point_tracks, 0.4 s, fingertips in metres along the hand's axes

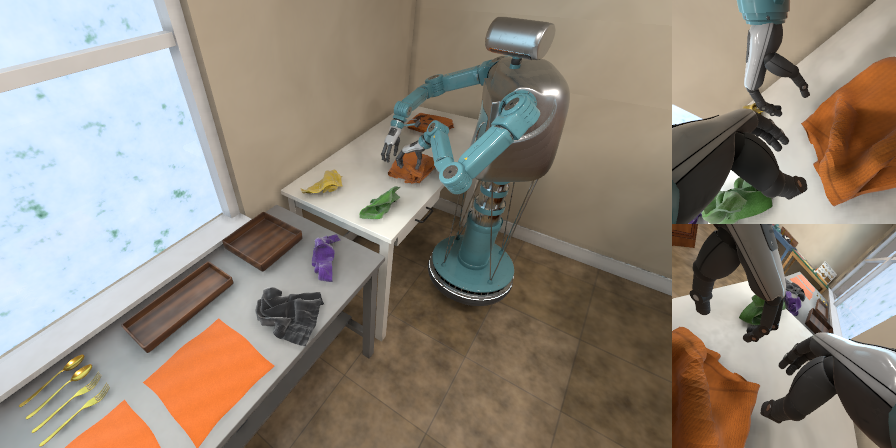R 266 -326 1683, 4 76 65, -64 52 -57, 55, tips 15 12 125, 21 81 125, 4 81 126. L 340 -270 1613, 5 76 65, 92 21 -32, 54, tips 15 -12 125, 21 -82 125, 4 -81 125. Base. Camera 1759, -4 -76 -65
0: (391.7, 132.5, 1.606)
1: (394.2, 152.4, 1.705)
2: (385.8, 158.7, 1.662)
3 thumb: (0.015, 0.012, 0.125)
4 index: (0.021, 0.081, 0.125)
5 middle: (0.004, 0.081, 0.126)
10: (410.9, 141.1, 1.534)
11: (416.4, 165.9, 1.601)
12: (400.5, 163.4, 1.624)
13 thumb: (0.015, -0.012, 0.125)
14 index: (0.021, -0.082, 0.125)
15 middle: (0.004, -0.081, 0.125)
base: (0.000, 0.000, 0.000)

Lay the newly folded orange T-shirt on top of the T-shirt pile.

0: (391.7, 133.4, 1.606)
1: (394.3, 152.9, 1.707)
2: (386.4, 159.8, 1.663)
3 thumb: (0.015, 0.011, 0.125)
4 index: (0.021, 0.083, 0.125)
5 middle: (0.004, 0.083, 0.126)
10: (411.8, 141.8, 1.538)
11: (417.9, 165.7, 1.610)
12: (401.2, 165.1, 1.622)
13 thumb: (0.015, -0.011, 0.125)
14 index: (0.021, -0.083, 0.125)
15 middle: (0.004, -0.082, 0.125)
